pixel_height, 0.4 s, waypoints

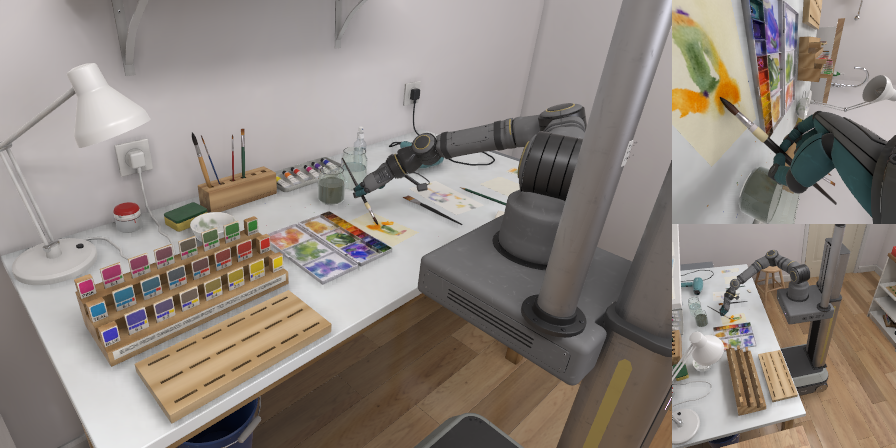R 75 569 1172, -46 71 54, -77 0 -64, 0, tips 15 29 91, 16 46 92, 5 37 54. Base. Camera 634, 1 49 87, 100 -2 0

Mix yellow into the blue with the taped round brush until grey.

R369192071500500500500t501504498i501496498m500500499
